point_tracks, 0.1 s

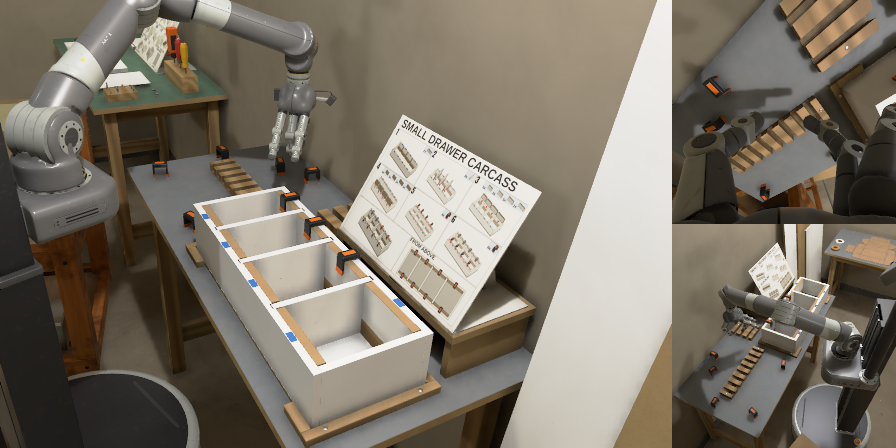R -108 -217 1660, -5 88 47, -22 45 -87, 53, tips 0 -40 176, 30 124 157, 0 37 178, -30 125 157. Base. Camera 835, 5 -86 -50
0: (296.8, 101.9, 1.604)
1: (299.4, 140.0, 1.692)
2: (291.9, 148.9, 1.629)
3: (0.000, -0.040, 0.176)
4: (0.030, 0.124, 0.157)
5: (0.000, 0.037, 0.178)
6: (-0.030, 0.125, 0.157)
base: (0.000, 0.000, 0.000)

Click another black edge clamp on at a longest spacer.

0: (292.7, 99.2, 1.652)
1: (294.4, 136.0, 1.742)
2: (289.2, 145.0, 1.678)
5: (0.000, 0.037, 0.177)
6: (-0.030, 0.124, 0.158)
